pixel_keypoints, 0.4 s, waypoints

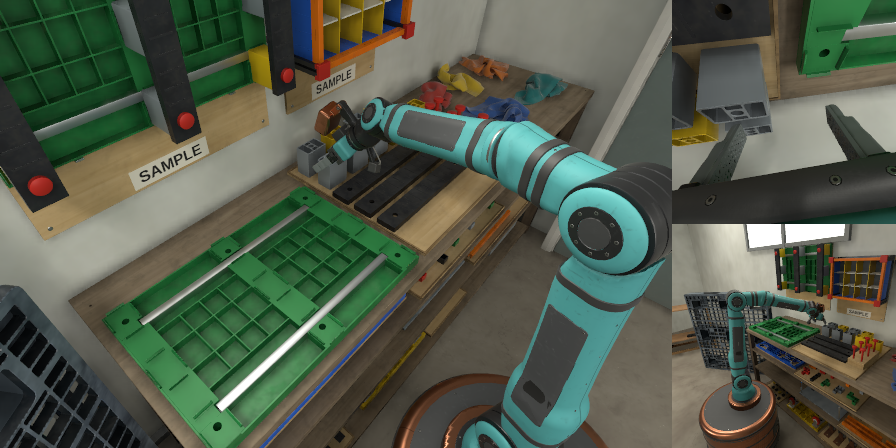R -22 -176 1122, -59 27 76, -52 59 -61, 86. Camera 788, 1 -72 -70

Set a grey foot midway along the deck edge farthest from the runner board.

R517358534507371534482395544
